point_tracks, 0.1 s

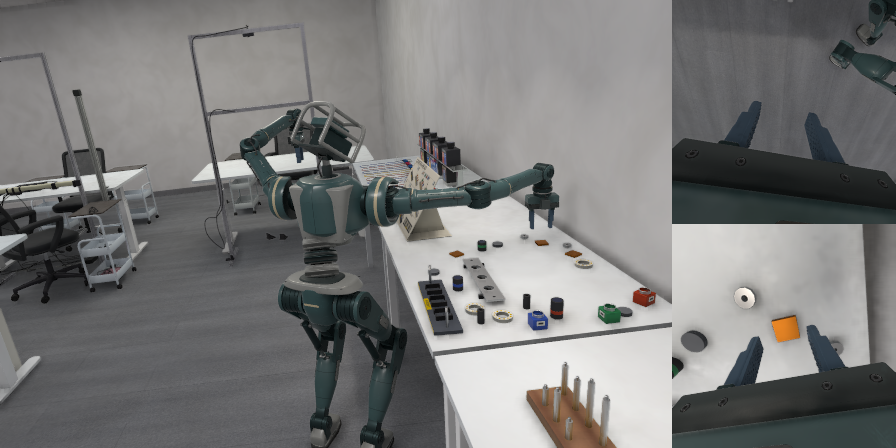R 781 4 1837, 10 94 33, 99 -8 -10, 56. L -173 -313 2326, 11 94 31, -11 32 -94, 56. Base. Camera 747, -11 -94 -32
0: (541.1, 193.9, 1.798)
1: (529.7, 224.8, 1.841)
2: (550.3, 223.3, 1.834)
10: (296.0, 133.2, 2.289)
11: (297.8, 159.7, 2.290)
12: (300.6, 156.6, 2.362)
base: (0.000, 0.000, 0.000)

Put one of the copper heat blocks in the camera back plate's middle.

0: (542.1, 199.4, 1.792)
1: (530.5, 230.3, 1.835)
2: (551.2, 228.9, 1.828)
10: (296.0, 133.2, 2.289)
11: (297.8, 159.7, 2.291)
12: (300.6, 156.6, 2.362)
